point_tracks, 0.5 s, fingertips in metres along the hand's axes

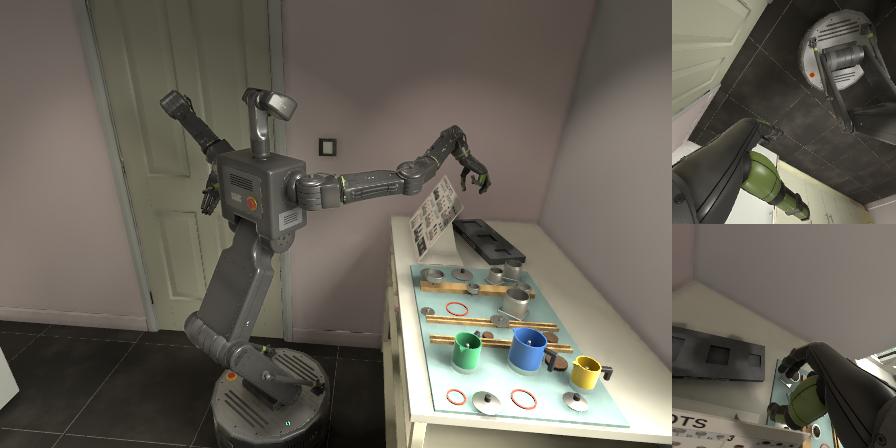R 521 -133 1492, -2 90 43, 95 15 -27, 45, tips 15 17 124, 23 77 125, 6 77 125, -10 40 66, -22 39 60. L -544 -90 1652, -29 65 -71, 7 -72 -69, 96, tips 15 12 123, 21 -106 124, 4 -106 125, -13 -107 122, -28 -104 102. Base. Camera 785, 2 -91 -42
0: (477.2, 157.3, 1.441)
1: (462.8, 187.0, 1.501)
2: (480.7, 189.2, 1.484)
3 thumb: (0.015, 0.017, 0.124)
4 index: (0.023, 0.077, 0.125)
5 middle: (0.006, 0.077, 0.125)
6 ring: (-0.010, 0.040, 0.066)
7 little: (-0.022, 0.039, 0.060)
10: (220.1, 185.2, 1.737)
11: (203.7, 190.9, 1.612)
12: (208.0, 211.8, 1.692)
13 thumb: (0.015, 0.012, 0.123)
14 index: (0.021, -0.106, 0.124)
15 middle: (0.004, -0.106, 0.125)
16 ring: (-0.013, -0.107, 0.122)
17 little: (-0.028, -0.104, 0.102)
base: (0.000, 0.000, 0.000)

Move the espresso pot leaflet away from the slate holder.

0: (477.5, 157.5, 1.440)
1: (462.9, 187.1, 1.500)
2: (480.8, 189.3, 1.482)
7 little: (-0.021, 0.039, 0.060)
10: (220.1, 185.1, 1.735)
11: (203.7, 190.9, 1.611)
12: (207.9, 211.8, 1.691)
base: (0.015, 0.061, 0.080)
